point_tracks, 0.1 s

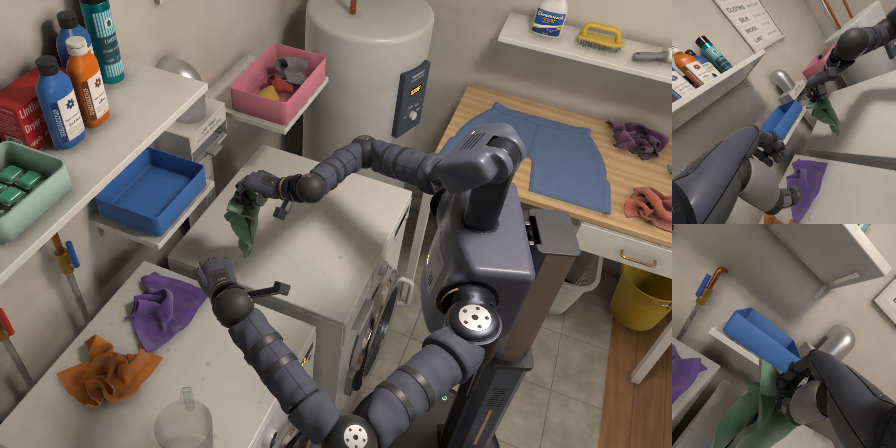R -240 -55 1624, -47 46 75, -77 -64 -9, 4, tips 14 40 123, 21 59 125, 4 59 125, -13 54 122, -27 57 109. L -244 136 1327, -20 40 89, 34 88 -32, 42, tips 15 -18 124, 21 -75 126, 4 -76 126, -13 -76 122, -28 -78 110. Base. Camera 2224, 6 -70 -71
0: (261.6, 179.1, 1.534)
1: (247.8, 205.1, 1.626)
2: (240.8, 199.4, 1.623)
3: (0.014, 0.040, 0.123)
4: (0.021, 0.059, 0.125)
5: (0.004, 0.059, 0.125)
6: (-0.013, 0.054, 0.122)
7: (-0.027, 0.057, 0.109)
10: (223.9, 267.0, 1.220)
11: (226.0, 298.9, 1.317)
12: (218.1, 272.7, 1.337)
13: (0.015, -0.018, 0.124)
14: (0.021, -0.075, 0.126)
15: (0.004, -0.076, 0.126)
16: (-0.013, -0.076, 0.122)
17: (-0.028, -0.078, 0.110)
base: (0.000, 0.000, 0.000)

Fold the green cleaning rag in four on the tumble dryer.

0: (261.4, 179.4, 1.532)
1: (247.0, 205.0, 1.623)
2: (241.1, 200.1, 1.622)
3: (0.016, 0.046, 0.121)
4: (0.021, 0.055, 0.124)
5: (0.004, 0.057, 0.124)
10: (224.1, 267.8, 1.219)
11: (226.2, 299.6, 1.317)
12: (218.3, 273.3, 1.336)
15: (0.004, -0.075, 0.126)
base: (0.000, 0.000, 0.001)
